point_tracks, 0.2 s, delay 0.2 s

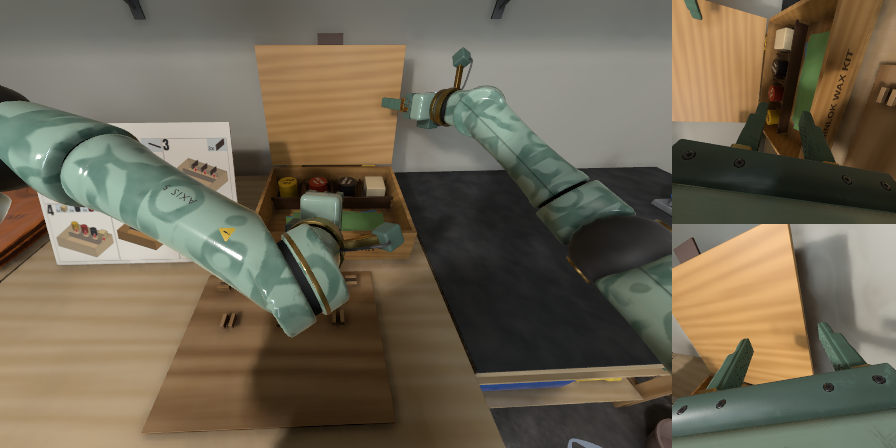R 159 -300 582, -47 -47 75, 88 -25 39, 80. L -7 -11 402, 13 -27 95, -5 96 28, 39. Base. Head 0 42. Camera 436, 0 -74 -67
0: (439.0, 105.5, 0.492)
1: (383.7, 101.8, 0.563)
2: (415.2, 99.7, 0.602)
10: (317.2, 241.0, 0.288)
11: (330.3, 232.8, 0.410)
12: (332.0, 199.3, 0.394)
base: (0.000, 0.000, 0.000)
head: (0.002, 0.732)

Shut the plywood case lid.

0: (423.8, 102.7, 0.525)
1: (373.5, 99.5, 0.596)
2: (404.1, 97.7, 0.635)
10: (317.0, 240.9, 0.288)
11: (330.2, 232.8, 0.410)
12: (331.9, 199.3, 0.394)
